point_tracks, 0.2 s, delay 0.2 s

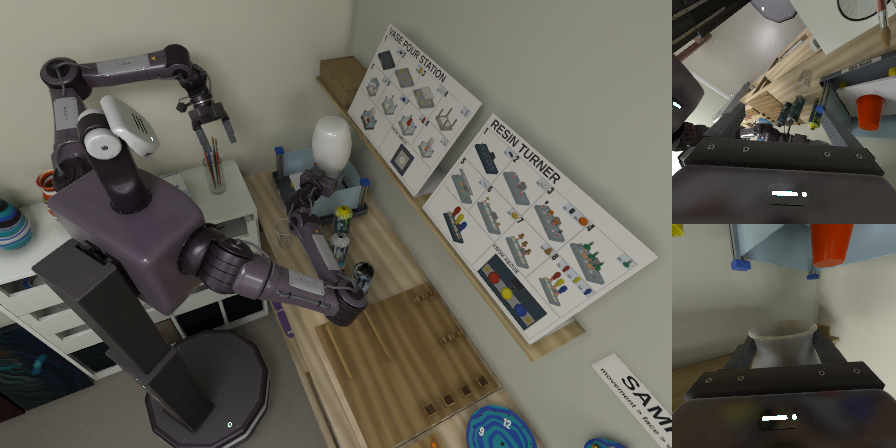R -18 -185 1277, 43 -56 71, -90 -36 25, 79. L -370 -257 1202, 32 90 31, 41 -43 81, 110. Base. Camera 1174, 9 -62 -78
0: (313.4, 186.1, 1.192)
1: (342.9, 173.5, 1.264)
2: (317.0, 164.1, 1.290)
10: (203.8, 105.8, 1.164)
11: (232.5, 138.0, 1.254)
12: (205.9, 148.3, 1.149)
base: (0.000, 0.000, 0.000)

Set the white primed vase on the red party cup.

0: (301.1, 159.7, 1.191)
1: (333.0, 153.2, 1.262)
2: (311.5, 142.6, 1.291)
10: (203.9, 105.8, 1.165)
11: (232.6, 138.0, 1.254)
12: (206.0, 148.3, 1.149)
